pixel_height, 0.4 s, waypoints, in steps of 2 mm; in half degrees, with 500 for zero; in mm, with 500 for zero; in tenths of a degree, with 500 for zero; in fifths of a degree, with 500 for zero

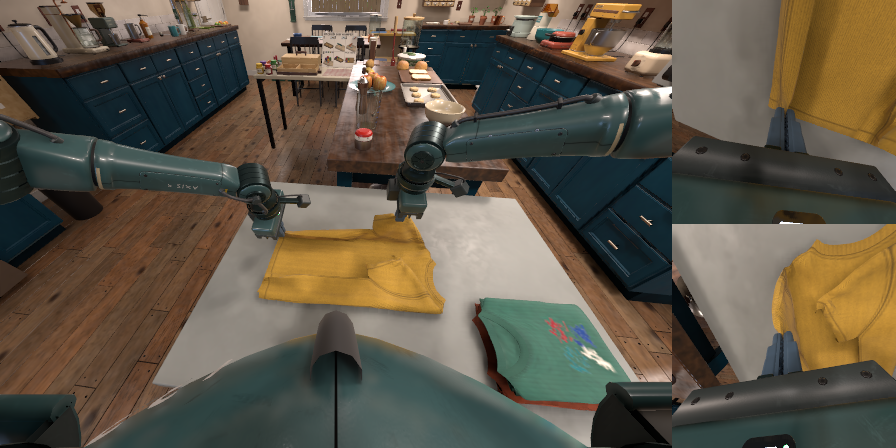R 156 379 395, 4 97 24, -9 24 -97, 2. L -151 451 407, 3 96 29, -10 29 -95, 2. Base. Head 0 46. Camera 1300, 0 72 69, 100 0 0

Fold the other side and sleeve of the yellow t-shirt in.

R400227461510500499498 L278236425512500499498 E499500
